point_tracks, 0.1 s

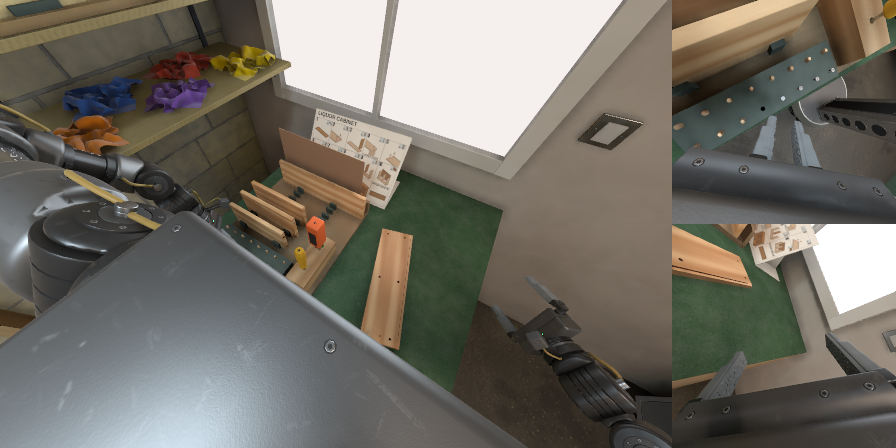R 457 187 577, -6 -57 82, 31 -79 -53, 110. L -344 71 734, 37 63 69, 28 63 -72, 22. Base. Head 34 55. Camera 766, 0 -57 -82
0: (552.6, 342.4, 0.478)
1: (495.2, 310.3, 0.611)
2: (532.0, 278.8, 0.543)
10: (201.6, 221.5, 0.651)
11: (229.7, 249.2, 0.718)
12: (230.5, 240.2, 0.749)
base: (0.000, 0.000, 0.000)
head: (0.591, 0.966)

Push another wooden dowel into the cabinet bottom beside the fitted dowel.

0: (552.5, 342.2, 0.479)
1: (495.2, 310.3, 0.611)
2: (532.0, 278.8, 0.543)
10: (204.1, 220.2, 0.678)
11: (231.0, 244.3, 0.758)
12: (231.5, 234.7, 0.784)
